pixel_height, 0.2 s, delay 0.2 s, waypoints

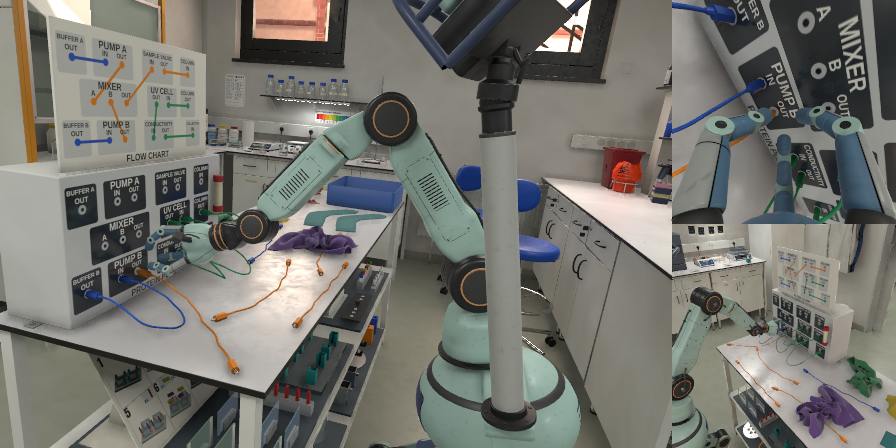R -374 351 929, -91 39 13, -11 -54 84, 32, tips 0 -24 147, 21 12 146, -21 12 147. Base. Camera 455, 2 25 97, 100 -8 0

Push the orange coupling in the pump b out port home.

R149269068492519520499i501500500m500500500 B500500500
